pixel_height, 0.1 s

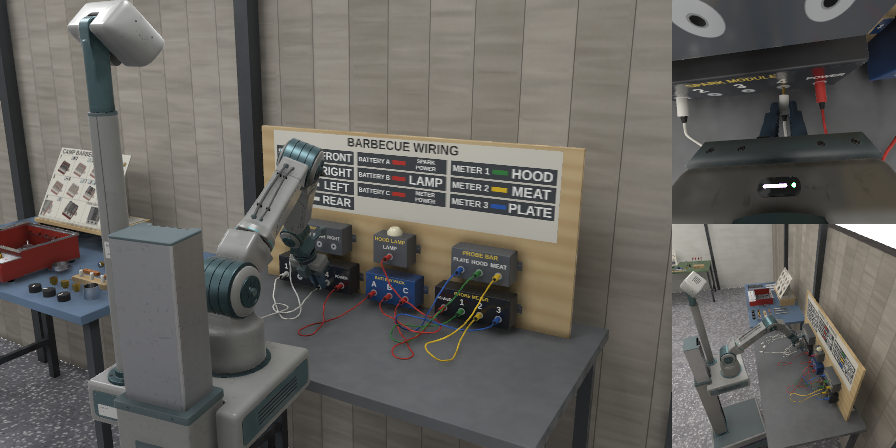R -60 724 1943, 28 85 44, 83 2 -56, 14. Camera 773, 0 27 96, 100 2 0

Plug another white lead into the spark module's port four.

R324280051503500498486
